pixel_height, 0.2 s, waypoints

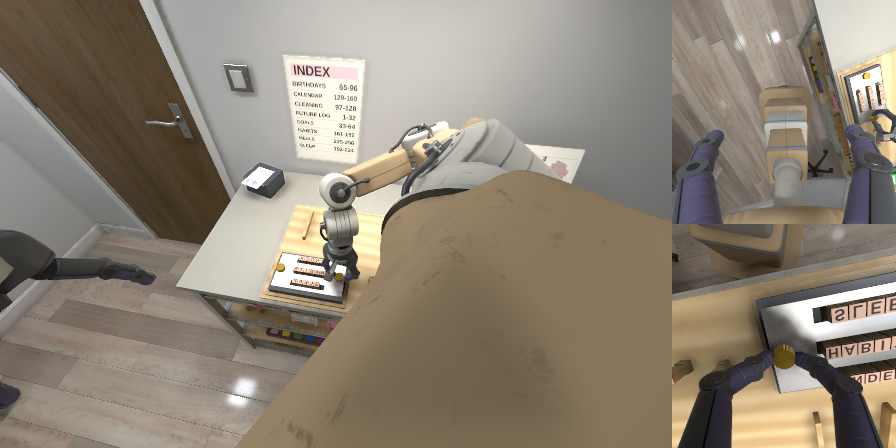R 11 638 339, 0 100 0, -92 0 40, 19, tips 0 -18 146, 0 18 147. L -288 290 88, 0 100 0, 50 0 87, 126, tips 0 75 146, 0 -74 147. Base. Head -60 50. Camera 698, 0 77 64, 100 0 0

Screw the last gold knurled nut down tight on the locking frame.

R339275061501554500485t500508497i500487495 L082327409 B500500500 E501500
